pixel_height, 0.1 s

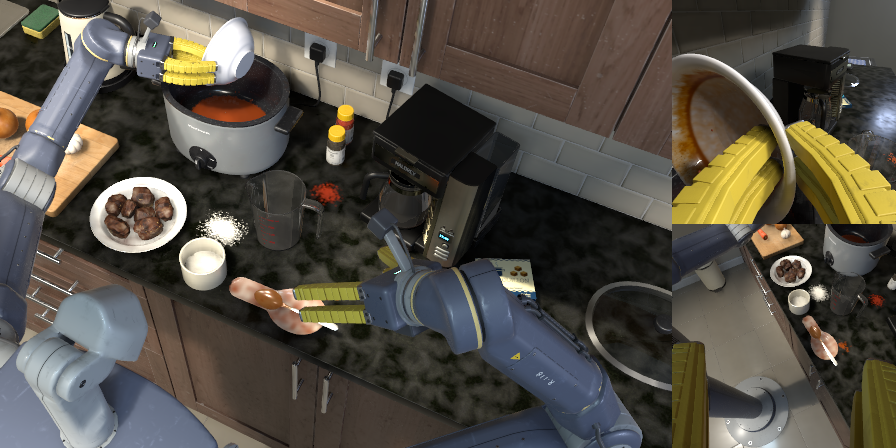R 50 842 536, -53 66 53, 80 18 57, 110. L -196 1072 1193, 99 14 -9, -8 -11 -99, 3. Camera 1365, 4 80 60, 100 -5 0

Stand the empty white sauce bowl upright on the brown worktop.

R343281523 L217074284519500511498
